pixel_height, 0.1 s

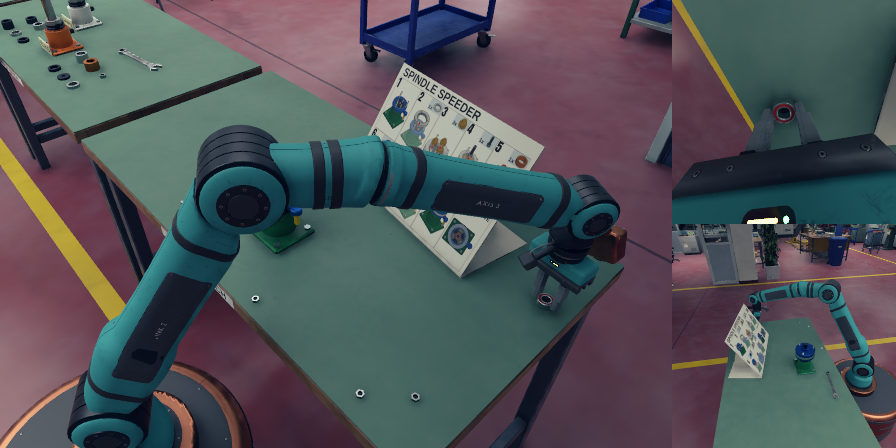R 399 767 654, 0 100 0, -58 0 81, 31. Camera 789, 0 66 75, 100 1 0

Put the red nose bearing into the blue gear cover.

R547293032500500500490
